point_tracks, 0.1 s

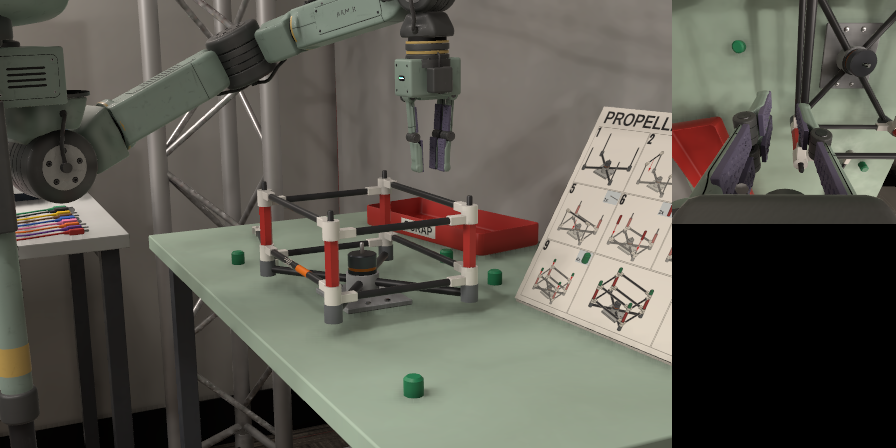R 137 -97 1394, 3 98 21, -92 11 -37, 24. Base. Camera 389, -3 -98 -21
0: (426.7, 76.1, 1.369)
1: (440.6, 156.5, 1.402)
2: (414.3, 158.9, 1.385)
base: (0.000, 0.000, 0.000)

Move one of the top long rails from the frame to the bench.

0: (422.6, 71.7, 1.339)
1: (436.7, 154.1, 1.371)
2: (409.7, 156.4, 1.355)
